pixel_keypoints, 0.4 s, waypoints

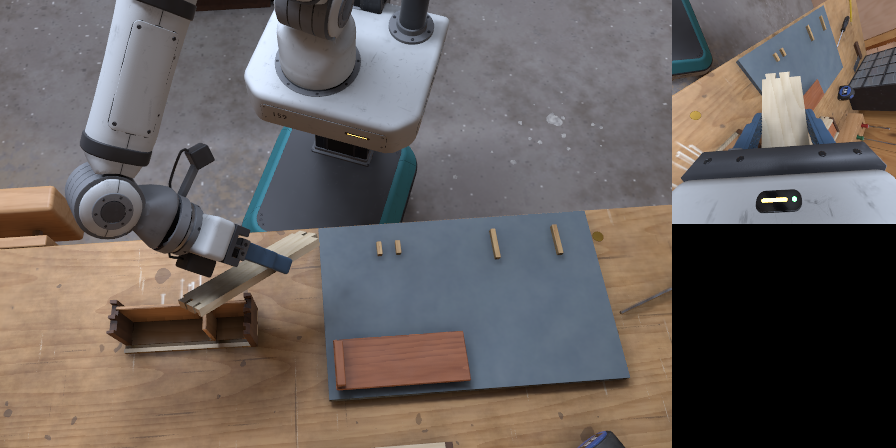R -92 47 749, 69 33 64, 65 10 -75, 59. Camera 869, 0 -41 -91

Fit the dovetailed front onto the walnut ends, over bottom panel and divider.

R297518519373535511385584526
